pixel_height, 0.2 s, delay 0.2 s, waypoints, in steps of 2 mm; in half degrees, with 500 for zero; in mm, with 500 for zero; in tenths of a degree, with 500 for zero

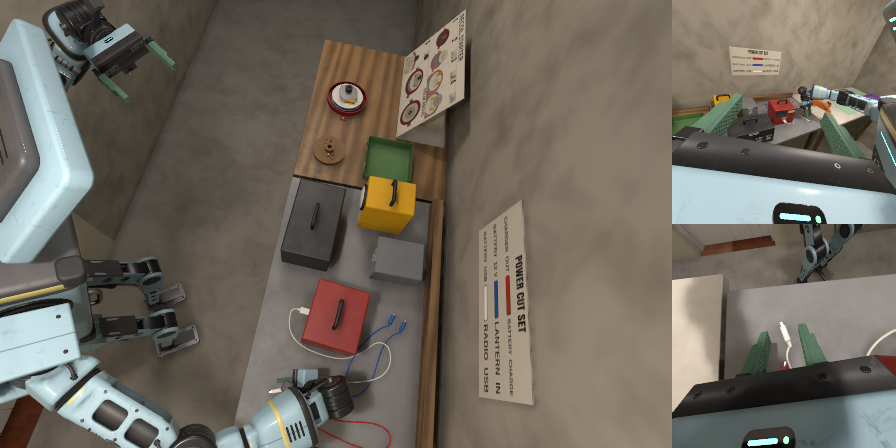R -28 1051 -55, -61 79 2, 1 -1 100, 40. L -329 621 565, 75 8 -65, -66 6 -75, 110. Base. Camera 1912, 10 92 38, 99 -11 0

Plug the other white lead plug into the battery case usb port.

R280391428500500500460 L147079645500500500500 B500500500
